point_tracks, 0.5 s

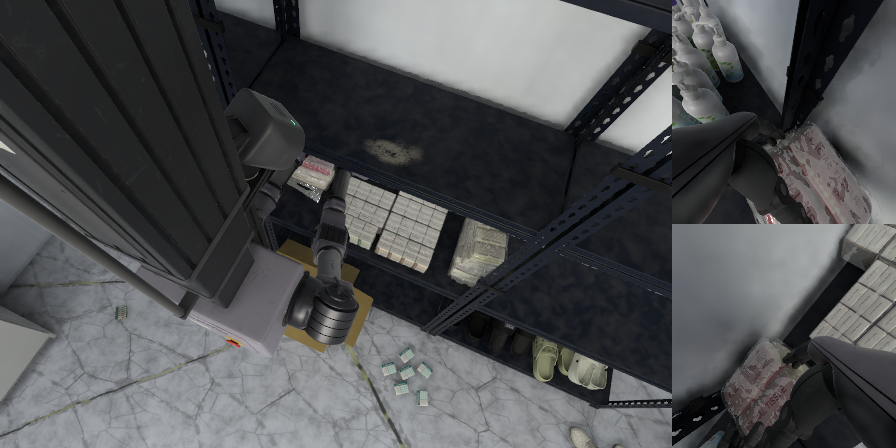R -14 -249 1527, -80 -33 49, 45 20 87, 96, tips 15 -12 123, 26 107 124, 5 110 125, -11 40 66, -27 37 59. L -115 -288 1560, 63 23 74, 67 31 -67, 96, tips 15 12 123, 26 -107 124, 5 -108 126, -11 -40 66, -27 -38 59. Base. Camera 2152, 3 -42 -91
0: (357.4, 166.0, 1.468)
1: (324.1, 152.3, 1.476)
2: (337.9, 162.9, 1.577)
3: (0.015, -0.012, 0.123)
4: (0.026, 0.107, 0.124)
5: (0.005, 0.110, 0.125)
6: (-0.011, 0.040, 0.066)
7: (-0.027, 0.037, 0.059)
10: (283.2, 137.3, 1.472)
11: (315.1, 152.1, 1.521)
12: (296.6, 146.6, 1.599)
13: (0.015, 0.012, 0.123)
14: (0.026, -0.107, 0.124)
15: (0.005, -0.108, 0.126)
16: (-0.011, -0.040, 0.066)
17: (-0.027, -0.038, 0.059)
base: (0.000, 0.000, 0.000)

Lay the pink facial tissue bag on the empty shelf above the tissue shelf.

0: (372.8, 167.5, 1.438)
1: (339.3, 154.3, 1.456)
2: (352.3, 166.3, 1.548)
4: (0.026, 0.103, 0.125)
5: (0.005, 0.098, 0.127)
6: (-0.011, 0.040, 0.067)
7: (-0.027, 0.038, 0.059)
10: (296.3, 136.7, 1.455)
11: (328.7, 152.4, 1.485)
12: (313.1, 150.6, 1.571)
14: (0.025, -0.101, 0.126)
15: (0.005, -0.100, 0.126)
